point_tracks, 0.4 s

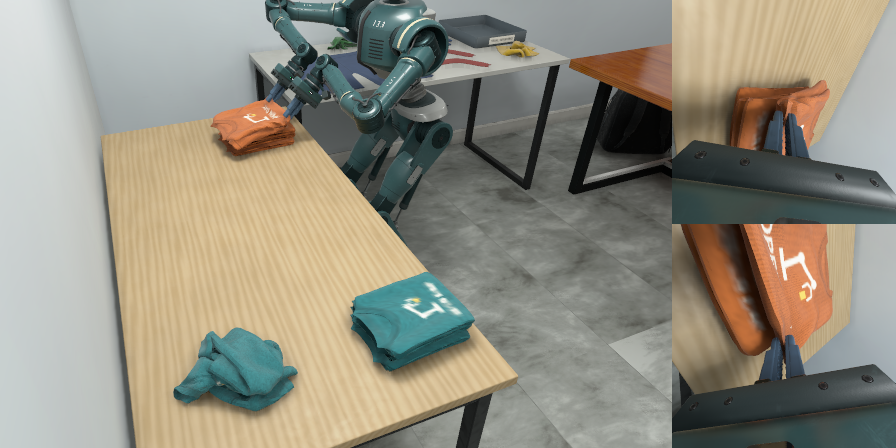R -235 -449 1916, -63 76 16, -63 -39 -67, 6. L -162 -370 1804, -63 76 15, -64 -39 -66, 6. Base. Camera 1619, 0 -82 -57
0: (290.6, 72.3, 1.897)
1: (272.7, 100.9, 1.925)
2: (267.4, 97.0, 1.907)
10: (309.3, 86.0, 1.786)
11: (284.7, 112.3, 1.796)
12: (290.0, 116.3, 1.813)
base: (0.000, 0.000, 0.000)

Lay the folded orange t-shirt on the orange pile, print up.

0: (292.1, 73.5, 1.902)
1: (273.5, 101.5, 1.928)
2: (269.6, 98.5, 1.914)
10: (310.8, 87.1, 1.791)
11: (286.7, 113.6, 1.802)
12: (290.9, 116.8, 1.816)
